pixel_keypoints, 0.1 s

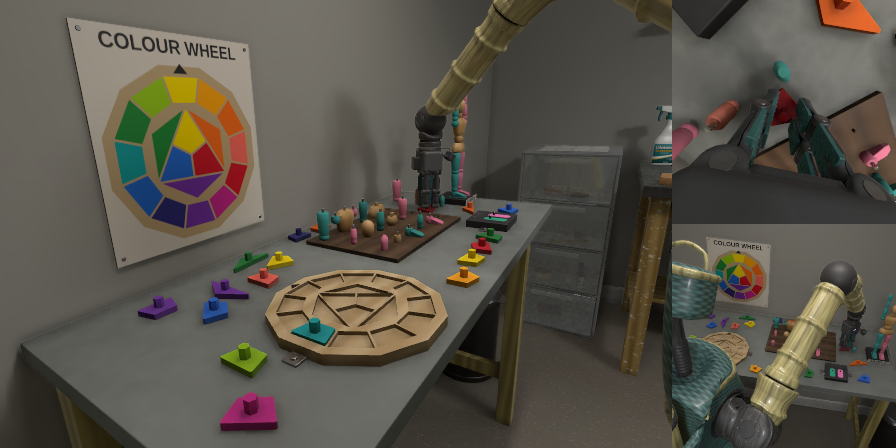R 274 -70 1169, 3 96 27, 6 27 -96, 25. Base. Camera 297, -4 -96 -27

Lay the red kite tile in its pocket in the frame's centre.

R592405501589464491592466511 B500500500
